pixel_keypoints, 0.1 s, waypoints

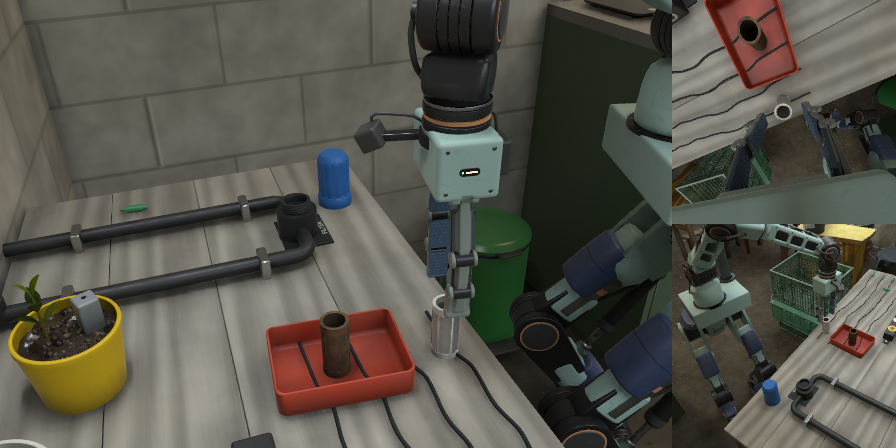R 121 60 663, 5 86 52, -12 -51 85, 63. Base. Camera 497, -5 -86 -51

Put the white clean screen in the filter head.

R614481529620655527600587525 B500500500
